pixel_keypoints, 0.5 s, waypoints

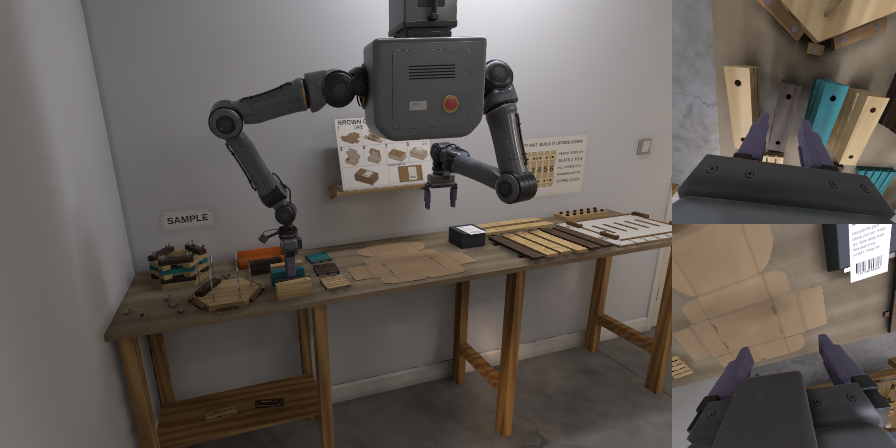R 412 -76 1603, 5 96 28, 99 -9 14, 94. L -161 162 1437, 4 96 28, -26 -26 93, 42. Base. Camera 620, -5 -96 -28

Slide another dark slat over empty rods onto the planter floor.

R603425500 L451534508453576507455586507 B500500500
